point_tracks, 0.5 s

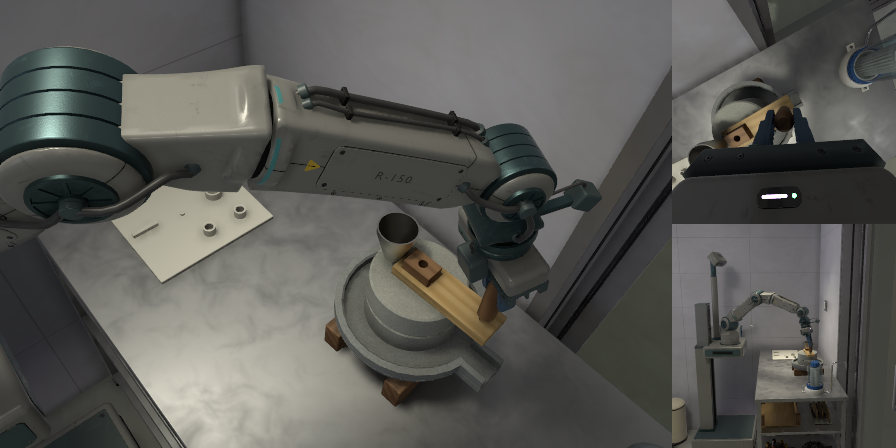R 197 80 698, 20 56 80, 35 73 -59, 25. Base. Camera 807, 6 -64 -77
0: (500.9, 235.1, 0.602)
1: (488.3, 274.8, 0.711)
2: (507.4, 304.4, 0.685)
base: (0.000, 0.000, 0.000)

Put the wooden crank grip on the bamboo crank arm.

0: (497.7, 242.1, 0.610)
1: (490.8, 288.2, 0.712)
2: (499.1, 301.3, 0.700)
